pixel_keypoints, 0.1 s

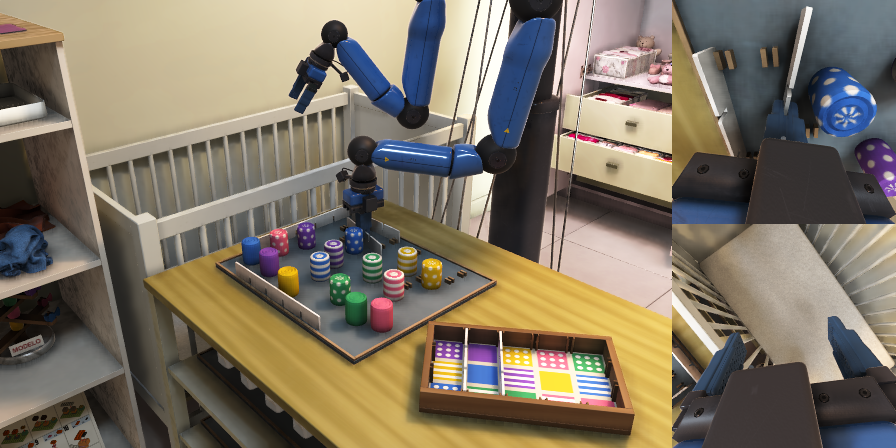R -114 -363 1928, -49 77 40, -21 -55 80, 94. L 72 22 1698, 3 90 43, -90 21 -38, 3. Base. Camera 1555, -3 -90 -43

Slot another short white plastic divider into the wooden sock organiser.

L526444498524509499529507497 B500500500
